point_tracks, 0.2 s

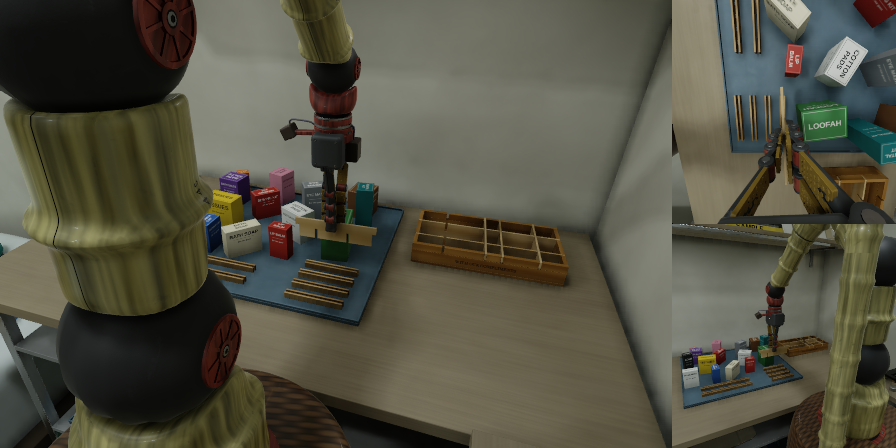R -7 -5 823, -1 87 49, 26 -47 84, 3. Base. Camera 515, 1 -87 -49
0: (331.7, 160.1, 0.764)
1: (329.5, 223.1, 0.813)
2: (332.8, 217.4, 0.833)
base: (0.000, 0.000, 0.000)

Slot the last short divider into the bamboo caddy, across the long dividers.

0: (356.5, 141.1, 0.766)
1: (354.3, 204.9, 0.816)
2: (353.8, 200.2, 0.833)
